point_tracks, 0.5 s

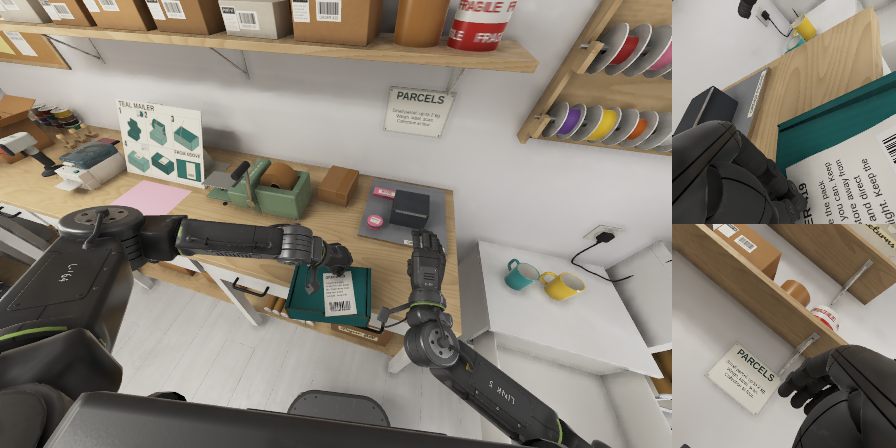R 177 56 514, 13 -32 94, 8 -94 -33, 61, tips 12 3 105, 18 76 105, 3 76 105, -10 76 102, -23 77 91. L 7 130 598, -3 61 79, -92 30 -27, 0, tips 10 -38 103, 18 -39 104, 4 -42 105, -11 -42 102, -23 -44 92. Base. Head 6 49. Camera 1484, 0 -66 -75
0: (425.2, 275.3, 0.401)
1: (409.1, 262.8, 0.527)
2: (415.8, 231.0, 0.501)
3: (0.012, 0.003, 0.105)
4: (0.018, 0.076, 0.105)
5: (0.003, 0.076, 0.105)
6: (-0.010, 0.076, 0.102)
7: (-0.023, 0.077, 0.091)
10: (340.0, 248.3, 0.502)
11: (334.2, 272.9, 0.595)
12: (341.0, 270.2, 0.600)
13: (0.010, -0.038, 0.103)
14: (0.018, -0.039, 0.104)
15: (0.004, -0.042, 0.105)
16: (-0.011, -0.042, 0.102)
17: (-0.023, -0.044, 0.092)
base: (0.000, 0.000, 0.000)
head: (0.098, 0.851)

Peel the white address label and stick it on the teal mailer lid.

0: (425.5, 275.3, 0.401)
1: (409.3, 262.8, 0.527)
2: (416.1, 231.1, 0.501)
5: (0.003, 0.075, 0.105)
10: (349.6, 233.8, 0.534)
11: (342.6, 259.5, 0.626)
12: (349.0, 257.1, 0.632)
13: (0.014, -0.050, 0.098)
14: (0.017, -0.034, 0.102)
15: (0.003, -0.039, 0.104)
